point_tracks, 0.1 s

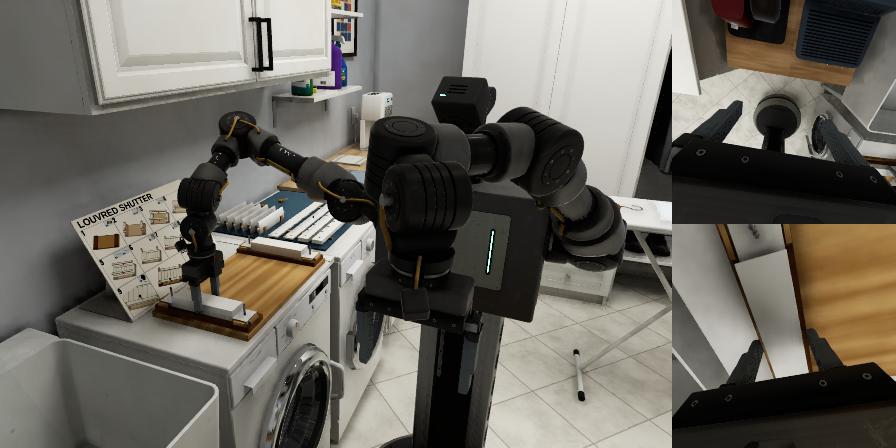R -337 196 1219, 0 93 36, 38 -33 86, 62. L 91 167 552, 0 93 37, -90 -16 41, 110. Base. Camera 692, 0 -93 -37
0: (201.5, 256.6, 1.175)
1: (196.1, 305.8, 1.183)
2: (215.5, 290.9, 1.254)
10: (418.8, 273.7, 0.508)
11: (361.7, 349.0, 0.579)
12: (467.9, 380.5, 0.525)
base: (0.000, 0.000, 0.000)

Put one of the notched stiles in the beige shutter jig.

0: (200.4, 247.6, 1.166)
1: (194.9, 297.3, 1.174)
2: (214.6, 282.8, 1.245)
10: (419.3, 273.5, 0.508)
11: (362.1, 348.9, 0.579)
12: (468.3, 380.4, 0.525)
